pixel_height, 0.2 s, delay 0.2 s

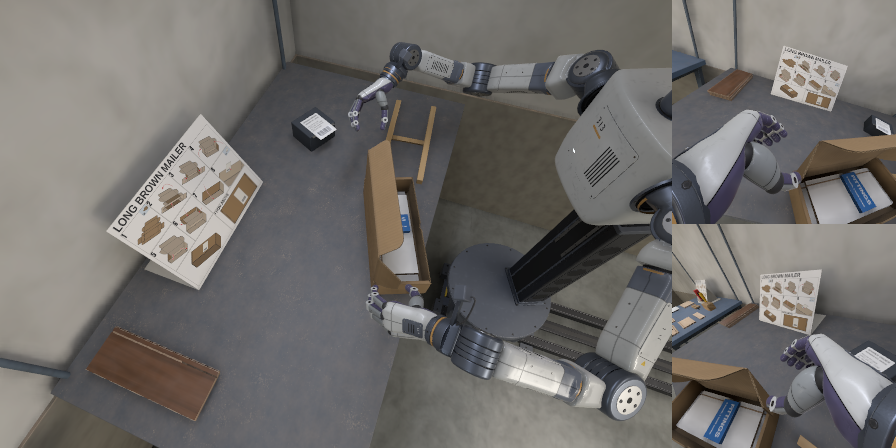R 96 742 768, 1 64 -77, -100 1 -1, 58, tips 15 10 125, 21 83 126, 4 84 125, -13 84 121, -27 87 109. L 122 741 263, -6 64 77, 100 -1 9, 59, tips 15 -10 124, 21 -84 125, 4 -83 125, -13 -84 122, -27 -86 109. Base. Camera 982, 0 86 50, 100 0 0

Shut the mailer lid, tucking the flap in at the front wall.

R360128231500464526499t500500500i500500500m500500500r500500500l500499500 L380291231498536526499t500500500i500500500m500500500r500500500l500500500 B500500500
